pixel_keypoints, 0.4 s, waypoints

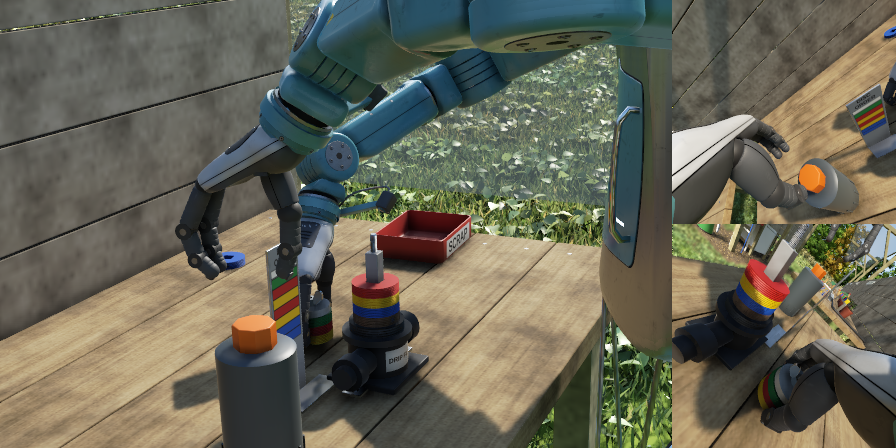R -32 133 1208, 5 96 28, -41 27 -87, 50, tips 15 13 124, 21 79 125, 4 78 125. L -80 36 863, 5 96 29, 95 4 -30, 52, tips 15 -13 124, 21 -80 126, 4 -80 125. Base. Camera 509, -5 -95 -30

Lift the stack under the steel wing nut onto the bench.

R470534502488648504462681502t500499500i500501500m500501500 L402367500447560501379554499t500500500i500500500m500500500 B500500500
